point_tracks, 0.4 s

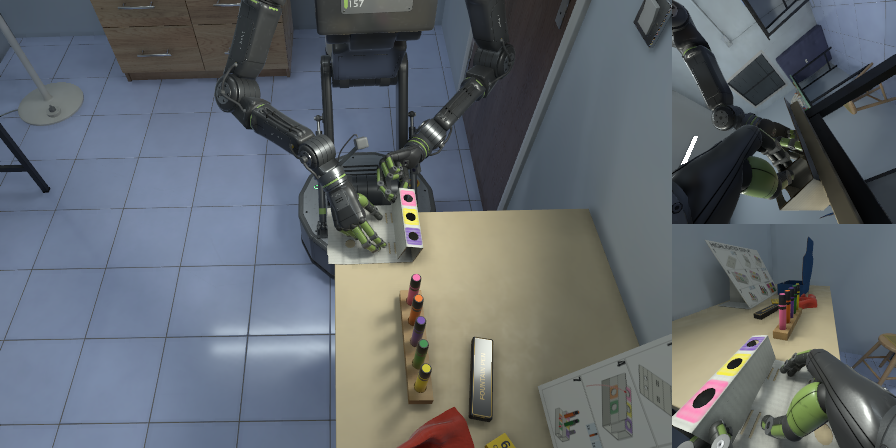R 94 13 1157, 63 49 60, 1 77 -64, 68, tips 20 9 125, 24 91 126, 8 94 125, -10 40 65, -21 39 59. L 139 -64 1181, 2 81 -58, 100 4 8, 0, tips 15 -41 124, 21 -53 125, 7 -51 124, -10 -43 55, -22 -42 50. Base. Camera 967, -3 -58 -81
0: (343.7, 201.2, 1.085)
1: (375.0, 214.0, 1.186)
2: (377.5, 243.8, 1.129)
3: (0.020, 0.009, 0.125)
4: (0.024, 0.091, 0.126)
5: (0.008, 0.094, 0.125)
6: (-0.010, 0.040, 0.065)
7: (-0.021, 0.039, 0.059)
10: (390.2, 157.7, 1.251)
11: (398.8, 195.9, 1.182)
12: (390.3, 195.5, 1.180)
13: (0.015, -0.041, 0.124)
14: (0.021, -0.053, 0.125)
15: (0.007, -0.051, 0.124)
16: (-0.010, -0.043, 0.055)
17: (-0.022, -0.042, 0.050)
base: (0.000, 0.000, 0.000)

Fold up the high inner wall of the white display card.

0: (344.1, 203.3, 1.095)
1: (374.5, 214.4, 1.199)
2: (377.1, 246.2, 1.140)
3: (0.015, 0.003, 0.124)
4: (0.024, 0.090, 0.126)
5: (0.006, 0.091, 0.126)
6: (-0.010, 0.041, 0.065)
10: (390.3, 157.8, 1.251)
11: (399.0, 196.0, 1.182)
12: (390.3, 195.6, 1.181)
13: (0.010, -0.066, 0.112)
14: (0.021, -0.041, 0.120)
15: (0.005, -0.043, 0.121)
16: (-0.010, -0.044, 0.055)
17: (-0.021, -0.042, 0.050)
